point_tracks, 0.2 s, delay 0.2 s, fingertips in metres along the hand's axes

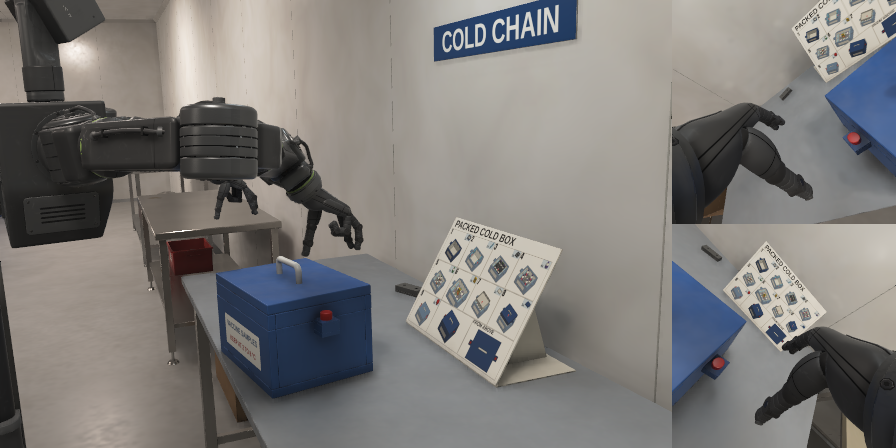R -9 42 1154, 4 98 20, 88 -13 45, 81, tips 13 -11 103, 20 85 106, 5 90 105, -9 34 56, -18 33 50. L -248 -27 1579, 5 98 18, -86 14 -49, 81, tips 13 10 103, 19 -88 105, 6 -89 105, -8 -33 55, -18 -33 50. Base. Camera 563, -4 -98 -18
0: (327.2, 180.6, 1.130)
1: (304.9, 250.2, 1.131)
2: (354.1, 242.3, 1.176)
3 thumb: (0.013, -0.011, 0.103)
4 index: (0.020, 0.085, 0.106)
5 middle: (0.005, 0.090, 0.105)
6 ring: (-0.009, 0.034, 0.056)
7 little: (-0.018, 0.033, 0.050)
10: (231.1, 163.8, 1.557)
11: (215.8, 214.7, 1.554)
12: (253.8, 209.4, 1.604)
13 thumb: (0.013, 0.010, 0.103)
14 index: (0.019, -0.088, 0.105)
15 middle: (0.006, -0.089, 0.105)
16 ring: (-0.008, -0.033, 0.055)
17 little: (-0.018, -0.033, 0.050)
base: (0.000, 0.000, 0.000)

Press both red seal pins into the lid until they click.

0: (327.3, 163.4, 1.102)
1: (304.9, 235.0, 1.101)
2: (354.6, 227.5, 1.148)
4 index: (0.020, 0.089, 0.104)
6 ring: (-0.009, 0.033, 0.056)
7 little: (-0.017, 0.033, 0.050)
10: (223.4, 150.3, 1.568)
11: (207.5, 200.5, 1.567)
12: (245.7, 196.4, 1.614)
14 index: (0.020, -0.090, 0.104)
16 ring: (-0.008, -0.033, 0.054)
